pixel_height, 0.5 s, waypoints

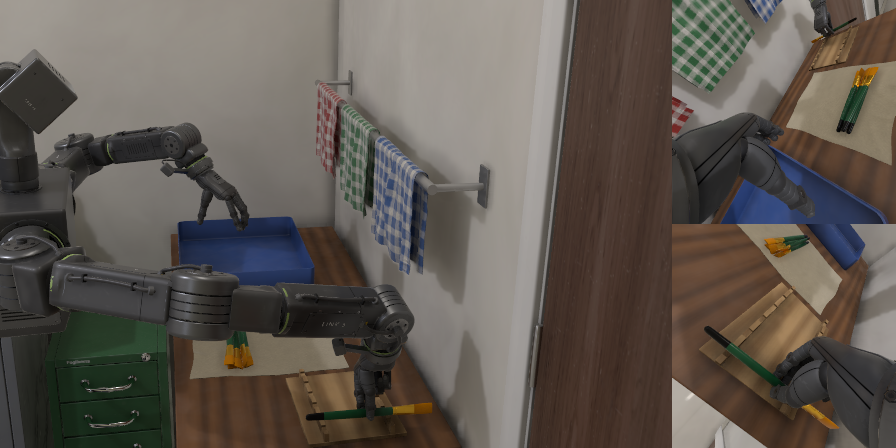R 68 738 1171, 7 95 -29, -21 30 93, 4, tips 13 29 105, 21 45 105, 5 46 105, -9 35 49, -18 34 45. L -246 599 1703, 0 100 0, -94 0 33, 81, tips 13 10 103, 18 -89 104, 3 -90 105, -11 -90 102, -24 -88 86. Base. Camera 781, 1 33 94, 100 -2 0

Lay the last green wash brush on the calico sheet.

R310353077516567498496t501508498i499497499m500497499r500500500l500500500 L219222182
